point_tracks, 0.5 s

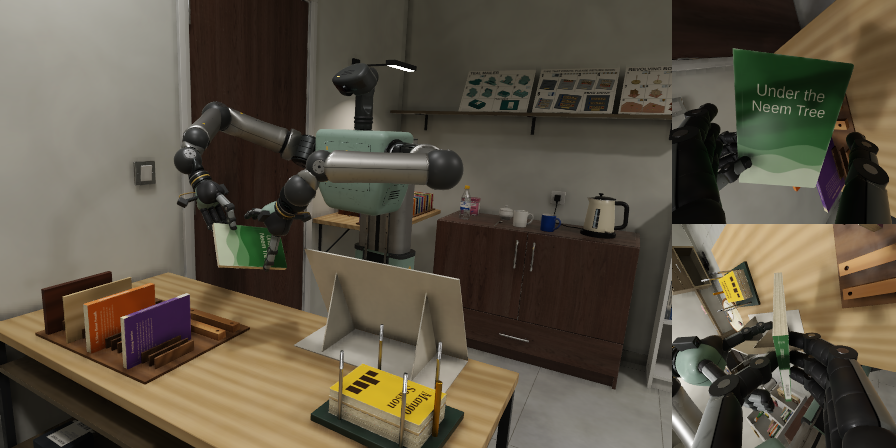R -291 9 1304, 56 81 -18, -53 52 67, 6, tips 0 -12 144, 23 11 146, 0 11 146, -23 11 146. L -204 44 1292, -51 54 67, 27 84 -46, 126, tips 0 81 142, 23 -79 144, 0 -79 144, -23 -79 144. Base. Camera 592, 4 -98 -21
0: (207.2, 191.6, 1.326)
1: (231.2, 224.0, 1.295)
2: (227.6, 228.8, 1.313)
3: (0.000, -0.012, 0.144)
4: (0.023, 0.011, 0.146)
5: (0.000, 0.011, 0.146)
6: (-0.023, 0.011, 0.146)
10: (279.0, 215.2, 1.211)
11: (265.5, 262.9, 1.258)
12: (254.9, 216.8, 1.326)
13: (0.000, 0.081, 0.142)
14: (0.023, -0.079, 0.144)
15: (0.000, -0.079, 0.144)
16: (-0.023, -0.079, 0.144)
base: (0.000, 0.000, 0.000)

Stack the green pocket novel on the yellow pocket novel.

0: (206.7, 191.8, 1.326)
1: (230.4, 224.6, 1.297)
2: (227.6, 228.4, 1.310)
3: (0.000, 0.013, 0.130)
4: (0.023, -0.003, 0.140)
5: (0.000, -0.002, 0.140)
6: (-0.023, -0.004, 0.140)
10: (273.5, 223.1, 1.230)
11: (258.9, 269.5, 1.276)
12: (250.6, 223.8, 1.346)
13: (0.000, 0.079, 0.143)
14: (0.023, -0.077, 0.145)
15: (0.000, -0.077, 0.144)
16: (-0.023, -0.077, 0.144)
